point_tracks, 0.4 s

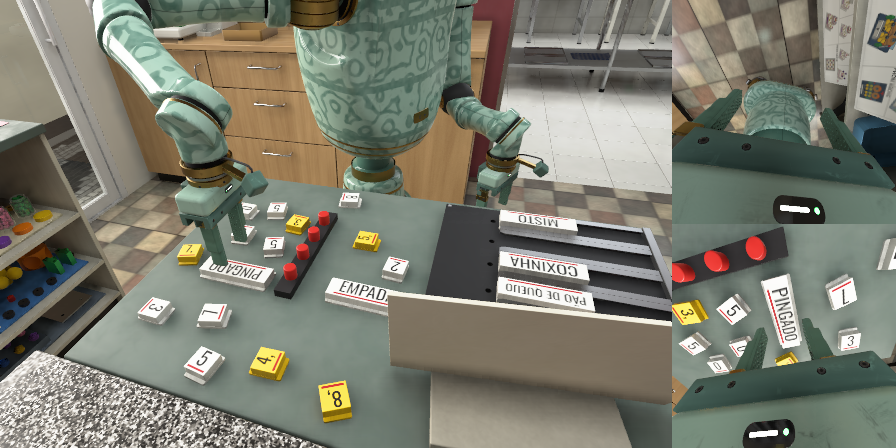R -165 34 634, 6 81 58, -33 56 -76, 50. L 384 -35 1002, 6 81 59, -70 45 -55, 110. Base. Camera 1312, -6 -81 -58
0: (210.6, 176.9, 0.565)
1: (240.3, 231.7, 0.660)
2: (216.5, 258.6, 0.608)
10: (499.5, 165.4, 0.931)
11: (477.1, 220.5, 0.966)
12: (503.2, 197.9, 1.037)
base: (0.000, 0.000, 0.000)

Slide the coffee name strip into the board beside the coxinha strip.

0: (214.8, 189.9, 0.576)
1: (243.3, 241.9, 0.672)
2: (220.1, 269.2, 0.619)
10: (499.6, 165.4, 0.931)
11: (477.2, 220.5, 0.966)
12: (503.3, 197.9, 1.037)
